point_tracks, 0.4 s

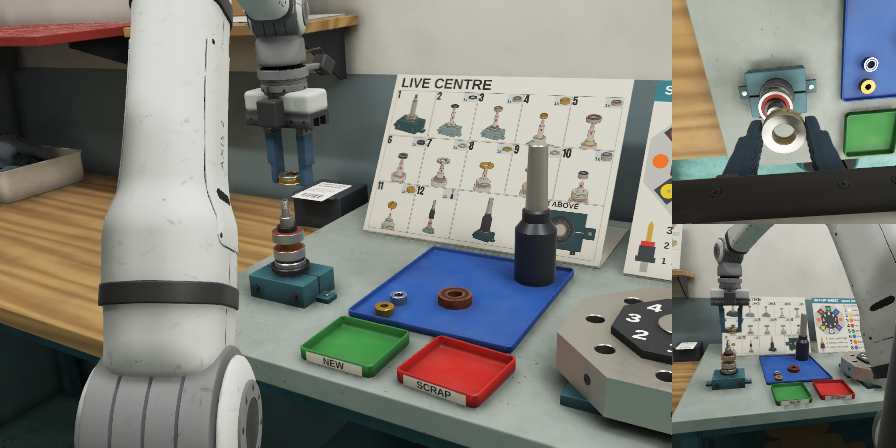R -62 -70 1026, 7 94 33, 83 13 -54, 39. Base. Camera 446, -6 -94 -32
0: (283.6, 89.4, 0.987)
1: (275.0, 172.1, 1.042)
2: (308.1, 175.9, 1.010)
base: (0.000, 0.000, 0.000)

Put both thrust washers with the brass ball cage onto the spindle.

0: (276.1, 117.8, 1.001)
1: (278.3, 199.3, 1.046)
2: (289.3, 200.9, 1.035)
